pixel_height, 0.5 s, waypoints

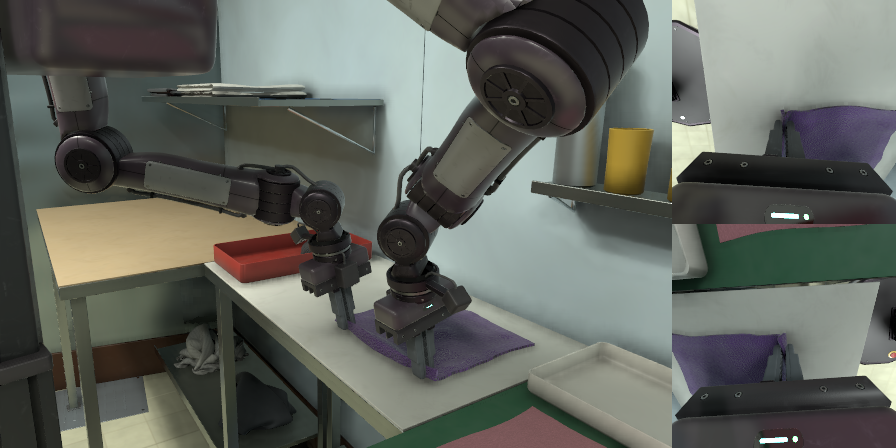R 124 372 680, 15 98 12, -82 19 -54, 5. L 17 372 839, 19 98 7, 81 -20 55, 5. Base. Camera 388, 0 24 97, 100 0 0

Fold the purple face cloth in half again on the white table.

R393339071500500500495 L315292076499500501495 B500500500
